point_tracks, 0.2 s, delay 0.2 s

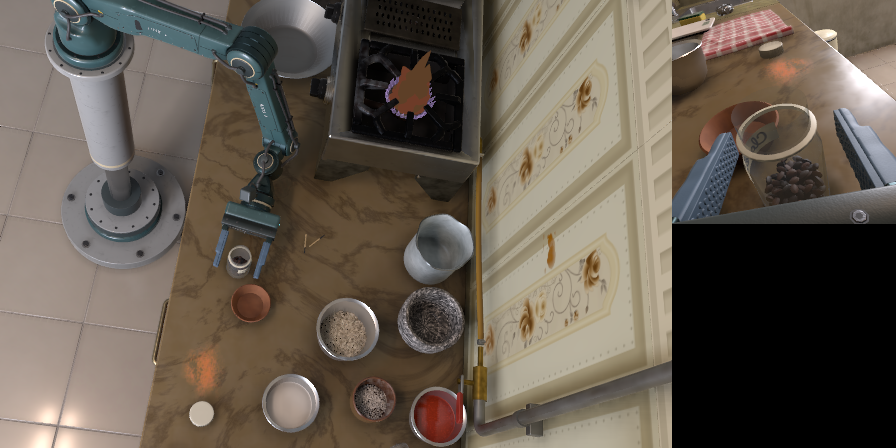R -198 85 1450, -27 94 -20, -96 -29 -8, 72. Camera 1429, 18 -38 -91
0: (253.6, 209.4, 1.474)
1: (258.5, 272.0, 1.453)
2: (214.2, 259.1, 1.446)

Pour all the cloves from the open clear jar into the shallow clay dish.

0: (252.3, 212.2, 1.474)
1: (251.2, 273.0, 1.453)
2: (219.9, 264.2, 1.448)
